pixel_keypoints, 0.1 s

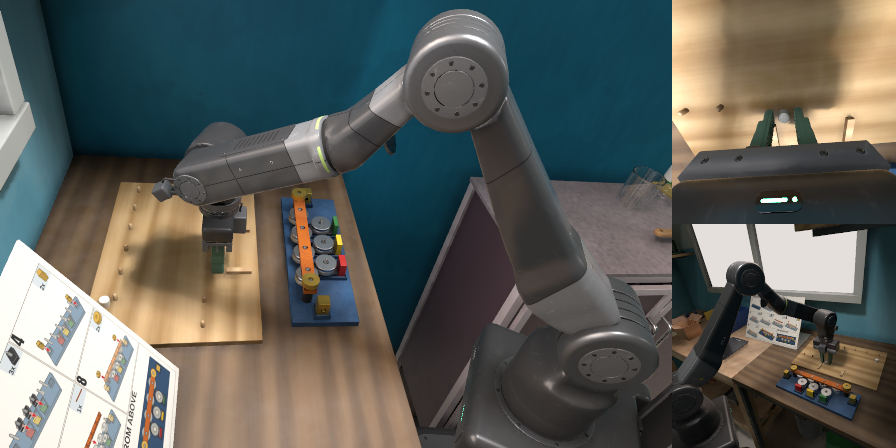R -209 63 858, -17 75 64, -14 -66 74, 27. Base. Camera 1509, 17 -75 -64

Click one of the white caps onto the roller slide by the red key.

R383474500382558512383546489 B500500500
